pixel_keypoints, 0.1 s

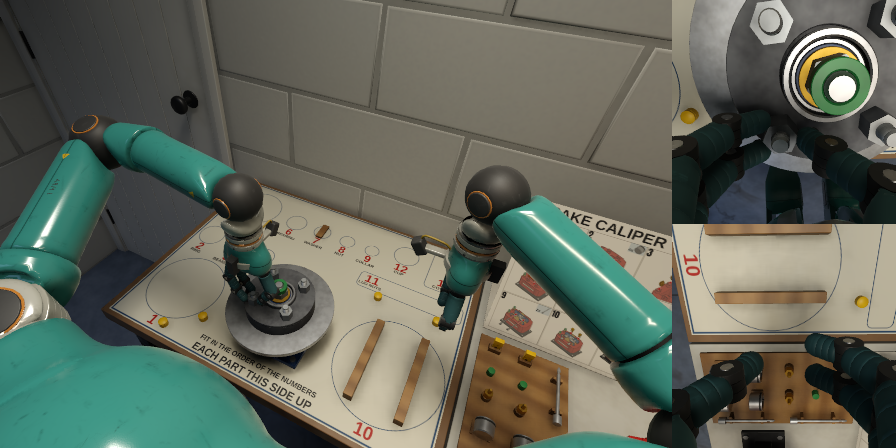R 180 141 596, -5 75 66, 40 -59 70, 28, tips 0 -23 145, 12 22 147, -12 22 146. L -155 134 700, -5 74 67, 86 38 -35, 16, tips 0 17 146, 12 -17 146, -12 -16 147. Base. Camera 710, 5 -74 -67

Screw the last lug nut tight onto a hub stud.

R631554500t500500500i500500500m500499500 L411540501423606508414601495t500494497i500503498m500503499 B500500500
